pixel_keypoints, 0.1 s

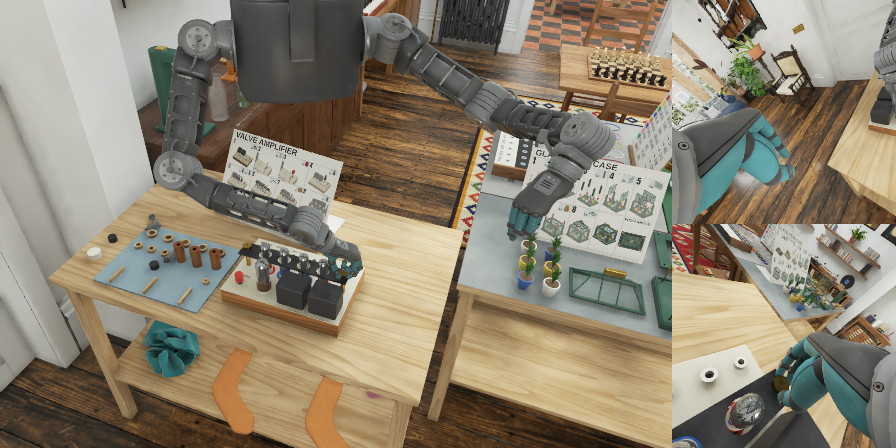R 21 135 1386, -3 78 63, 99 -8 15, 14, tips 8 33 123, 24 63 124, 5 60 125, -10 43 56. L 368 18 1015, -8 79 61, 77 -35 54, 4, tips 15 -33 124, 16 -61 125, 7 -43 74, -10 -40 66. Base. Camera 1936, 3 -77 -63

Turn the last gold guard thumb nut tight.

R508521501503571502511570500t516528488i497488496m500485493r500500500 L699438500684507502675516499t500500500i499501500m500500500r500500500 B500500500
